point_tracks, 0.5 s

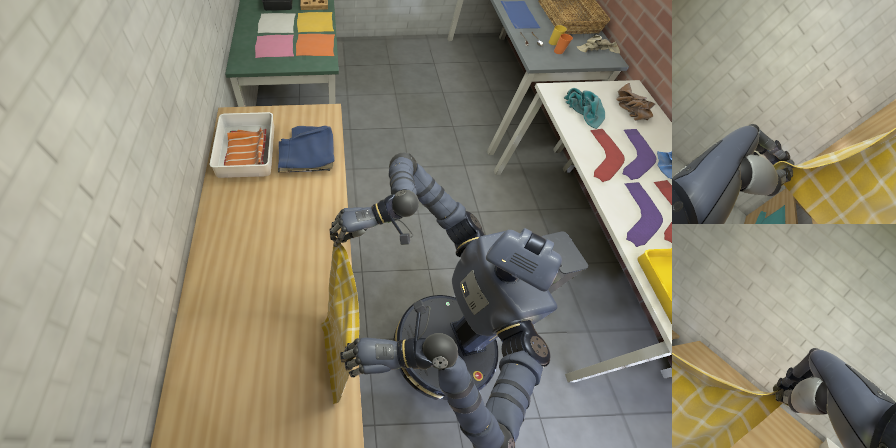R 7 51 1049, -49 55 68, -85 -12 -51, 0, tips 14 46 124, 22 52 126, 3 52 127, -13 47 122, -28 49 109. L 37 321 881, -49 46 74, 87 27 41, 0, tips 15 -44 123, 22 -54 126, 4 -55 125, -13 -48 122, -28 -51 109. Base. Camera 1423, -1 -53 -85
0: (359.5, 217.5, 0.967)
1: (340.4, 240.7, 1.054)
2: (334.6, 240.1, 1.044)
3: (0.014, 0.046, 0.124)
4: (0.022, 0.052, 0.126)
5: (0.003, 0.052, 0.127)
6: (-0.013, 0.047, 0.122)
7: (-0.028, 0.049, 0.109)
10: (378.5, 343.5, 0.792)
11: (353.6, 354.6, 0.885)
12: (346.6, 353.6, 0.877)
13: (0.015, -0.044, 0.123)
14: (0.022, -0.054, 0.126)
15: (0.004, -0.055, 0.125)
16: (-0.013, -0.048, 0.122)
17: (-0.028, -0.051, 0.109)
base: (0.000, 0.000, 0.000)

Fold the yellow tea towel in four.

0: (366.3, 208.4, 0.931)
1: (346.0, 233.3, 1.018)
2: (340.0, 232.6, 1.007)
3: (0.016, 0.060, 0.119)
4: (0.020, 0.040, 0.122)
5: (0.004, 0.046, 0.124)
6: (-0.013, 0.048, 0.122)
7: (-0.027, 0.049, 0.109)
10: (387.3, 338.4, 0.755)
11: (360.3, 350.5, 0.847)
12: (353.1, 349.4, 0.839)
13: (0.017, -0.055, 0.119)
14: (0.020, -0.046, 0.123)
15: (0.004, -0.053, 0.124)
